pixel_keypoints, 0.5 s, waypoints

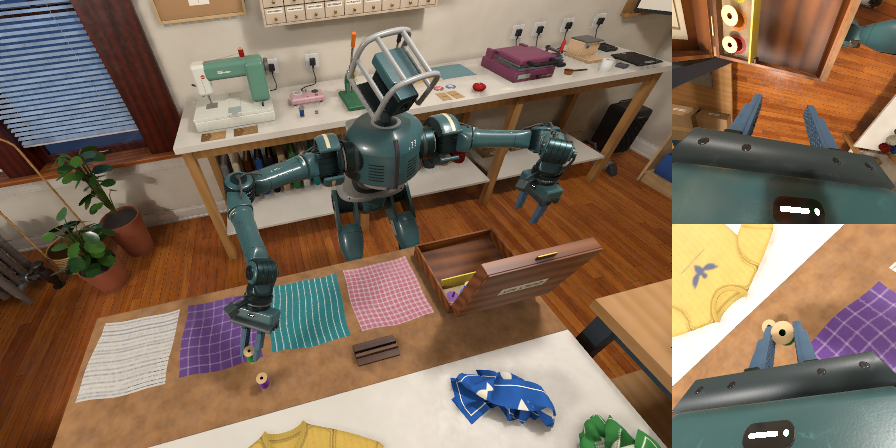R -214 322 785, -16 98 10, -95 -18 27, 25. L 575 -36 946, 6 71 70, -23 -67 71, 59. Base. Camera 864, -6 -72 -69

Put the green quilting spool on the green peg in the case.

R490573549495641550481639540 L704432500680468500697493500 B500500500
